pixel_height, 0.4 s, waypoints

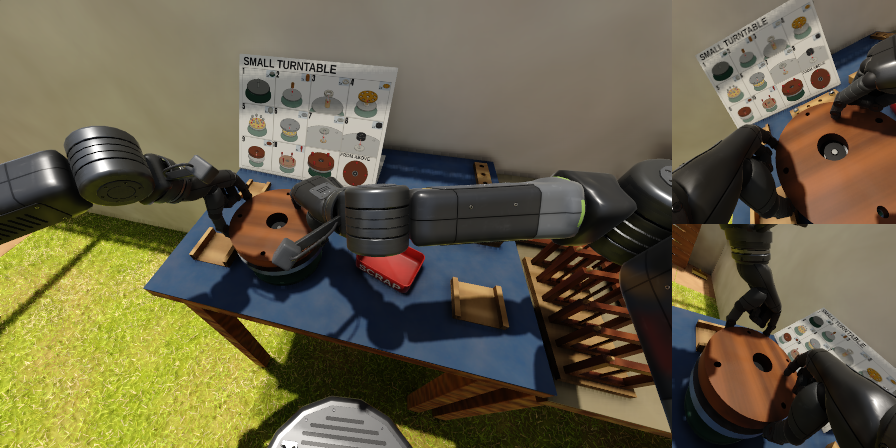R -57 352 309, -16 95 28, -52 -32 79, 50, tips 15 2 124, 15 89 125, 7 44 74, -10 40 66, -22 39 59. L -195 362 333, 20 98 -4, -17 0 -98, 45, tips 3 -8 124, 12 -92 125, 6 -44 65, -10 -42 58, -22 -41 52. Base. Head 6 40. Camera 465, -1 76 65, 100 1 0

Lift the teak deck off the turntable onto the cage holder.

R294200137498501502486t517530497i500500500m500500500r500500500l500500500 L236201122497502498485t512496501i504512501m500501500r500500501l501500501 B500500500
